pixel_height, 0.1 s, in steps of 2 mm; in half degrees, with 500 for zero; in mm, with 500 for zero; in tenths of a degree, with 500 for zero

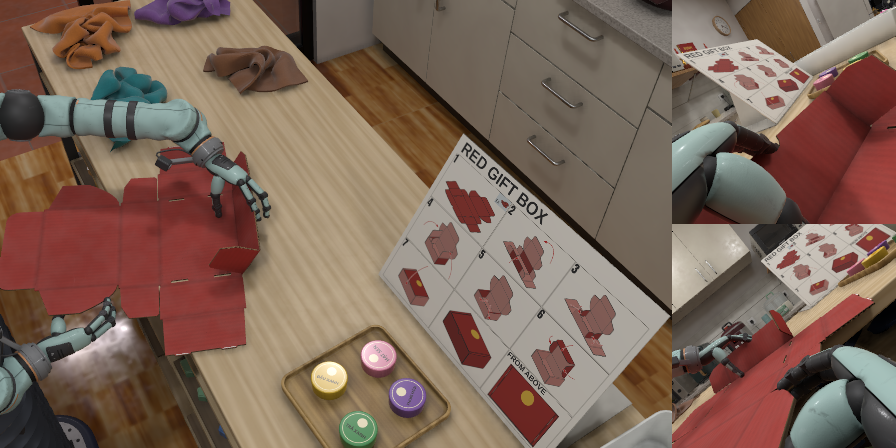R -421 1037 769, 9 6 99, 100 0 -9, 53, tips 12 6 104, 18 73 105, 3 72 105. L -174 1019 964, 18 88 -44, -87 35 35, 81, tips 16 11 101, 18 -80 106, 4 -90 105. Base. Camera 1897, 0 74 68, 100 0 0

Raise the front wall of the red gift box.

R088302430500500500498t500501500i499498501 L240217434498500497487t495495501i499502500m500500500 B500500500
